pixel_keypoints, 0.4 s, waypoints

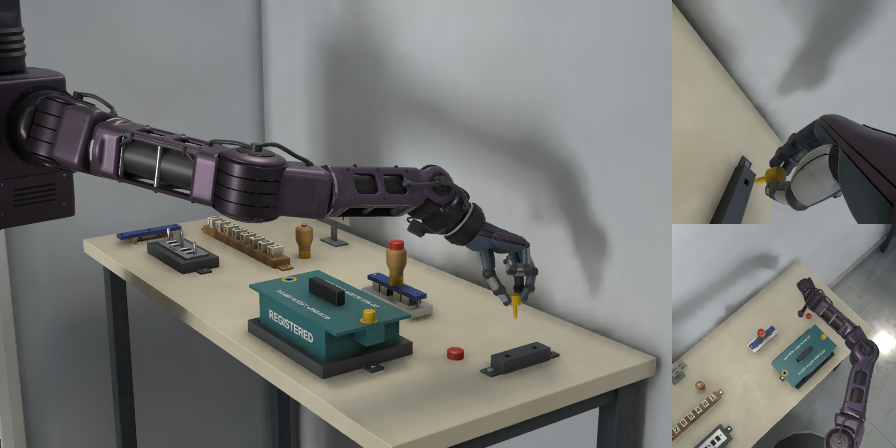R 257 102 1447, 27 96 -1, 90 -25 37, 11, tips 12 26 105, 20 49 106, 5 50 105, -8 33 50, -18 33 45. Base. Camera 585, -1 -96 -27

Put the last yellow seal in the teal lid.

R587454512610571520618564520t502513496i499492497m500495498r500501498l500501498
